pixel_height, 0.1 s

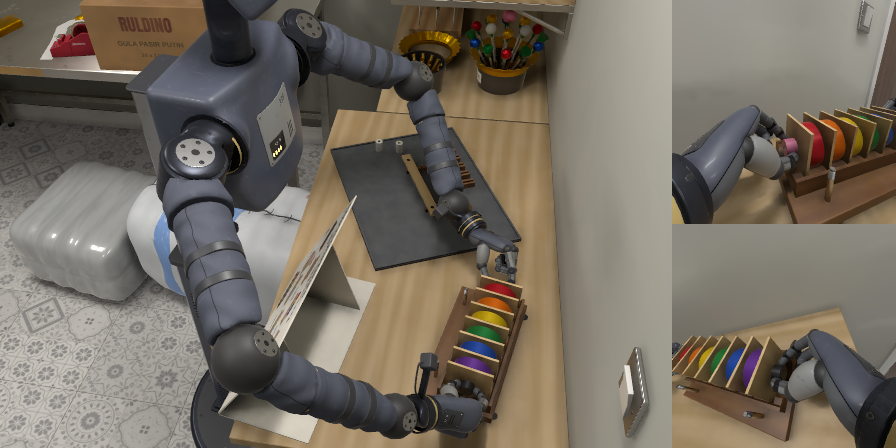R 197 1101 678, 23 58 78, 91 17 -39, 13, tips 17 27 124, 18 66 125, 6 45 63, -10 43 56, -22 42 51. L 306 1103 932, 2 61 -79, -81 48 35, 13, tips 19 -28 123, 15 -66 126, 6 -45 62, -11 -43 56, -22 -42 51. Base. Camera 1170, -3 69 72, 100 4 0

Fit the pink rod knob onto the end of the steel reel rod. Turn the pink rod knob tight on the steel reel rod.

R465389068500499499505t499494500i500505500m500500502r500500501l500500500 L499286066500500501505t500504500i500494499m500500501r500500501l500500500 B500500500
